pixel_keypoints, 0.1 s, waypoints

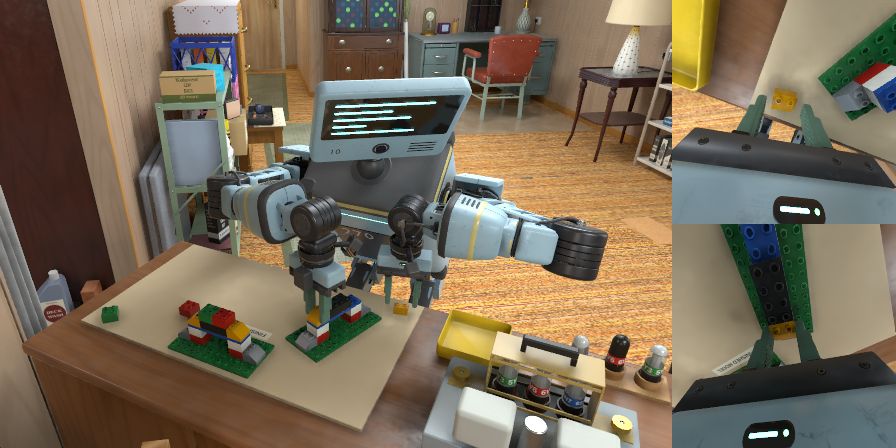R -37 175 972, 0 89 45, 70 33 -64, 30. L 145 166 1077, -1 88 47, -98 -11 19, 48. Base. Camera 682, 0 -89 -46

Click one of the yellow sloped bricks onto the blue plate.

R480552499477626490484633510 L568546502 B500501501
